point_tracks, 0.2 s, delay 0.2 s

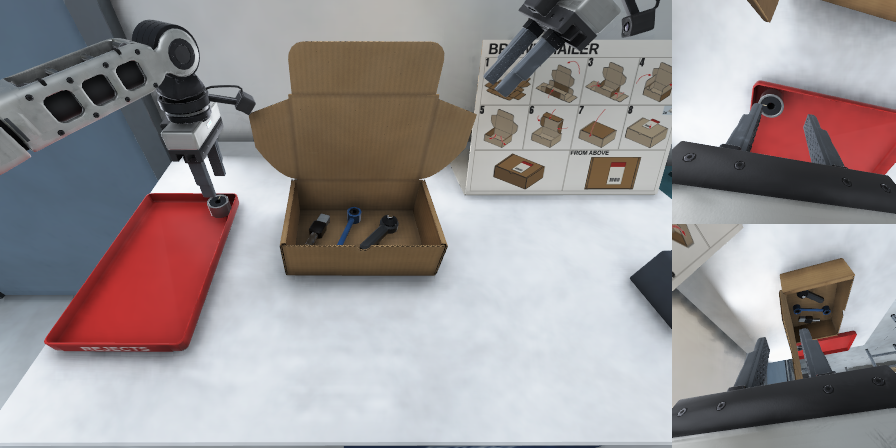R 242 -213 438, -50 61 62, -1 71 -70, 38. L -221 -80 535, 0 71 71, -1 71 -71, 52. Base. Head 0 45. Camera 1221, 0 -70 -71
0: (581.7, -10.2, 0.364)
1: (492.1, 71.6, 0.459)
2: (507.2, 86.3, 0.418)
10: (189.5, 114.4, 0.451)
11: (206.2, 191.3, 0.510)
12: (218.5, 167.3, 0.561)
base: (0.000, 0.000, 0.000)
head: (0.002, 0.789)

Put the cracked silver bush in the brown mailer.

0: (581.5, -10.0, 0.364)
1: (491.9, 71.8, 0.459)
2: (507.1, 86.4, 0.418)
10: (194.7, 140.8, 0.500)
11: (209.4, 208.0, 0.560)
12: (220.4, 184.5, 0.611)
